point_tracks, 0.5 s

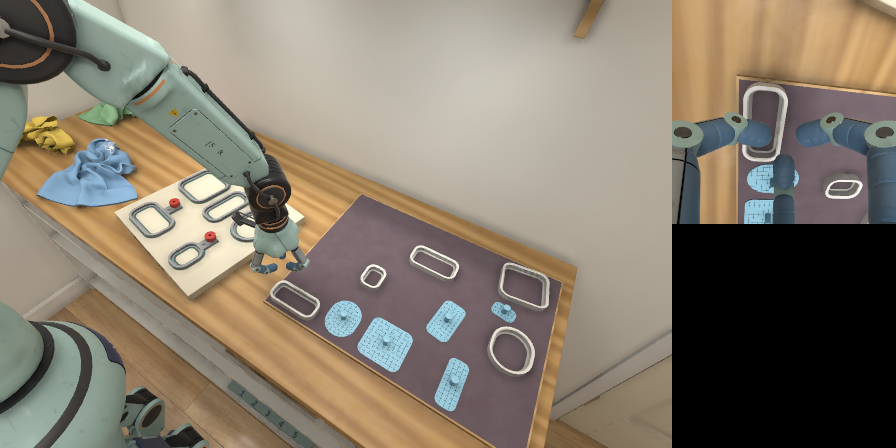R -120 91 774, 0 64 77, 82 -44 37, 23, tips 0 -20 132, 17 10 133, -17 10 132. Base. Camera 1551, 4 -69 -72
0: (274.3, 230.3, 0.682)
1: (272.9, 268.4, 0.766)
2: (289.7, 259.1, 0.782)
3: (0.000, -0.020, 0.132)
4: (0.017, 0.010, 0.133)
5: (-0.017, 0.010, 0.132)
base: (0.000, 0.000, 0.000)

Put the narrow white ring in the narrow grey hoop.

0: (287.2, 262.8, 0.660)
1: (286.5, 300.3, 0.741)
2: (299.8, 285.8, 0.764)
3: (0.000, -0.020, 0.133)
4: (0.017, 0.010, 0.132)
5: (-0.018, 0.010, 0.132)
